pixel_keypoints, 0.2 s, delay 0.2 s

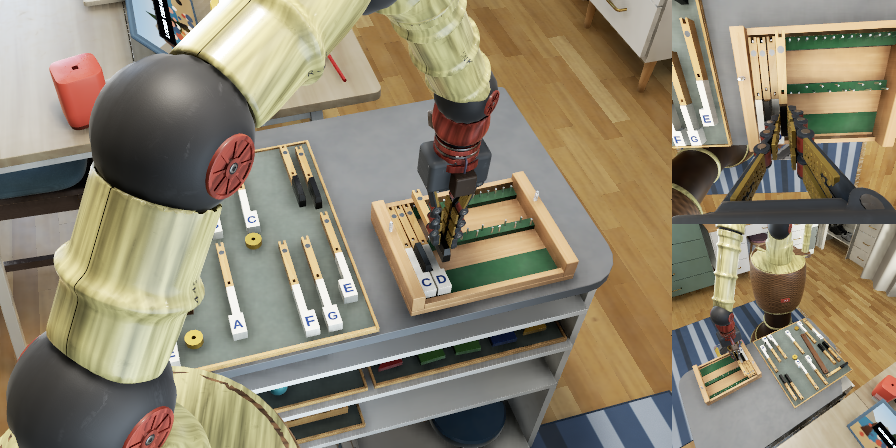R 165 13 1243, -1 66 75, 96 -20 19, 10. Base. Camera 1754, 1 -66 -75

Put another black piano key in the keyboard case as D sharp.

R613433504598515505610512503
